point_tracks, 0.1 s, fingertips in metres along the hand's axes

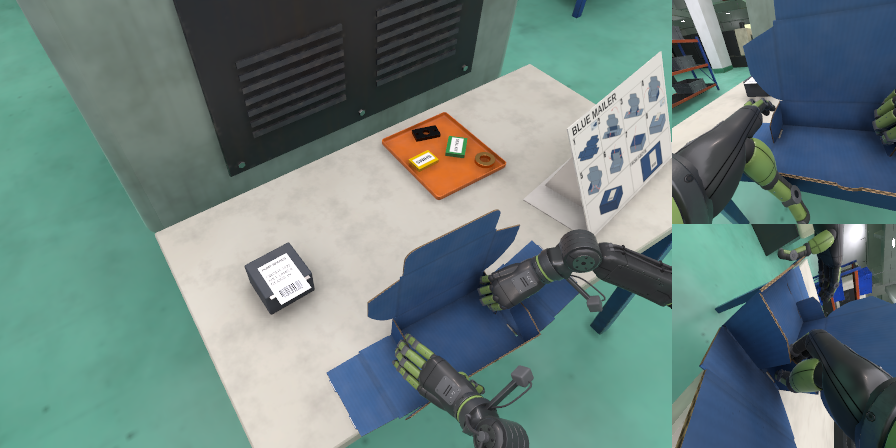R 345 166 1075, -20 28 94, -84 44 -31, 0, tips 16 42 124, 21 55 126, 4 52 125, -13 50 121, -28 49 108. L 211 274 967, 17 3 98, 83 54 -16, 96, tips 15 36 106, 21 -130 107, 4 -131 108, -13 -131 104, -31 -125 83. Base. Camera 989, -6 -63 -77
0: (522.0, 289.9, 0.963)
1: (495.0, 296.1, 1.078)
2: (488.3, 300.5, 1.072)
3 thumb: (0.016, 0.042, 0.124)
4 index: (0.021, 0.055, 0.126)
5 middle: (0.004, 0.052, 0.125)
6 ring: (-0.013, 0.050, 0.121)
7 little: (-0.028, 0.049, 0.108)
10: (444.6, 378.7, 0.848)
11: (467.1, 378.7, 0.957)
12: (416.6, 344.5, 0.976)
13 thumb: (0.015, 0.036, 0.106)
14 index: (0.021, -0.130, 0.107)
15 middle: (0.004, -0.131, 0.108)
16 ring: (-0.013, -0.131, 0.104)
17 little: (-0.031, -0.125, 0.083)
base: (0.000, 0.000, 0.000)

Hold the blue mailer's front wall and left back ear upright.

0: (520.9, 291.9, 0.971)
1: (495.1, 298.4, 1.086)
2: (488.3, 302.9, 1.080)
3 thumb: (0.018, 0.074, 0.107)
4 index: (0.019, 0.033, 0.115)
5 middle: (0.005, 0.040, 0.120)
6 ring: (-0.012, 0.049, 0.120)
7 little: (-0.027, 0.048, 0.109)
10: (444.1, 378.4, 0.849)
11: (466.5, 378.3, 0.958)
12: (416.3, 344.3, 0.977)
14 index: (0.021, -0.129, 0.107)
